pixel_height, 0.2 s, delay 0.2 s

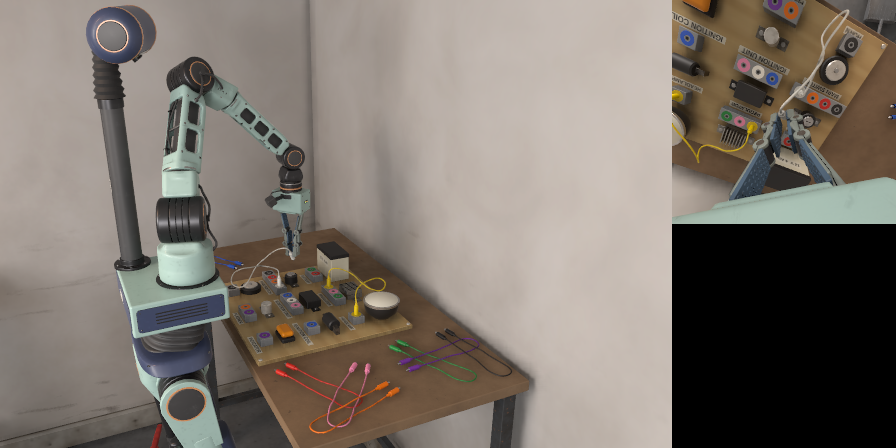R -138 716 1724, -1 100 -2, -90 0 43, 10. Base. Camera 873, 0 35 94, 100 1 0

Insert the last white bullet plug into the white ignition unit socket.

R291264135470511516490 B500500500
